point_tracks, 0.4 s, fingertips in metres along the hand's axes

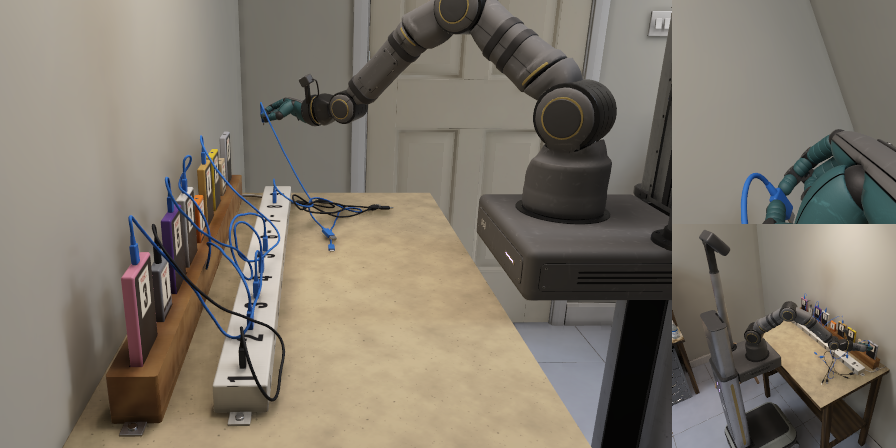R -166 -235 1375, -94 33 5, -10 -43 90, 2, tips 15 28 91, 15 48 92, 6 38 53. Base. Camera 1243, 1 -95 -33
0: (310.8, 97.4, 1.369)
1: (259.3, 117.3, 1.365)
2: (259.3, 114.5, 1.385)
3 thumb: (0.015, 0.028, 0.091)
4 index: (0.015, 0.048, 0.092)
5 middle: (0.006, 0.038, 0.053)
base: (0.000, 0.000, 0.000)

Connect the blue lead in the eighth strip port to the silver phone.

0: (304.9, 99.3, 1.364)
1: (252.7, 117.7, 1.364)
2: (253.5, 116.1, 1.382)
3 thumb: (0.016, 0.034, 0.088)
4 index: (0.016, 0.043, 0.089)
5 middle: (0.006, 0.037, 0.053)
